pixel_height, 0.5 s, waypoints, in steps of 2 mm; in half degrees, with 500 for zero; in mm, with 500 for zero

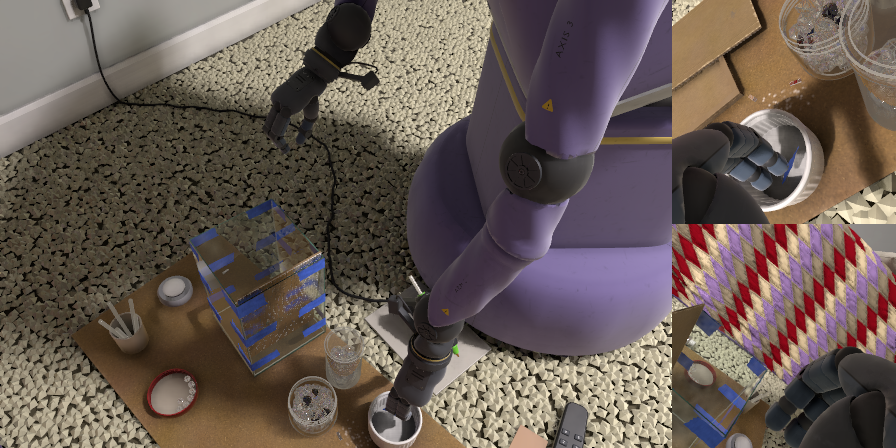R -72 601 700, -16 98 -12, -78 -20 -59, 22, tips 16 21 105, 26 59 106, 7 59 106. L 137 866 389, 29 90 33, 49 -43 76, 83, tips 17 11 104, 26 -92 107, 7 -92 107. Camera 942, 0 76 65, 100 0 0

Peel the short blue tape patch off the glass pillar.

Rt500500500i500500500m500500500 L415386044498499500500t499499500i500500500m500500501
